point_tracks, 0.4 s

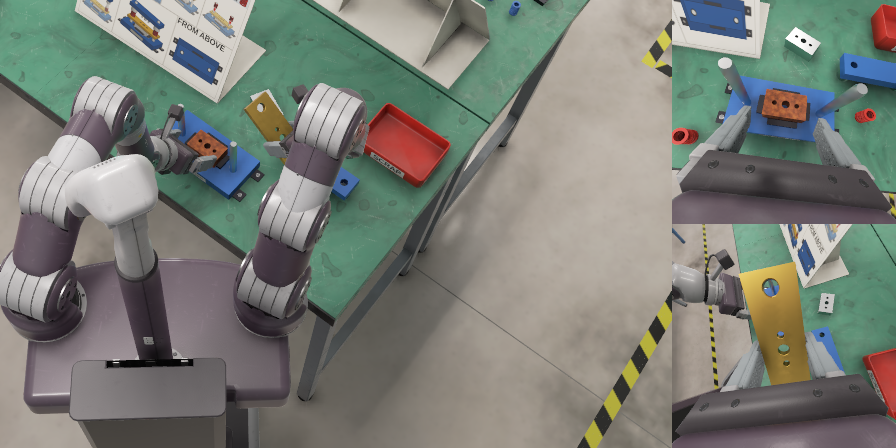R -103 -165 1778, -55 -6 83, 66 -65 39, 56. L -305 -159 1953, 31 -14 94, 80 58 -18, 88. Base. Camera 1802, 11 -43 -89
0: (315.1, 136.6, 1.679)
1: (268.4, 149.5, 1.764)
2: (295.1, 125.5, 1.793)
10: (163.8, 151.6, 1.841)
11: (211.0, 162.3, 1.944)
12: (171.9, 133.7, 1.963)
base: (0.000, 0.000, 0.000)

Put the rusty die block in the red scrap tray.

0: (318.8, 138.2, 1.675)
1: (272.8, 148.2, 1.761)
2: (296.0, 127.5, 1.787)
10: (166.6, 152.5, 1.842)
11: (213.5, 162.8, 1.945)
12: (174.1, 134.6, 1.965)
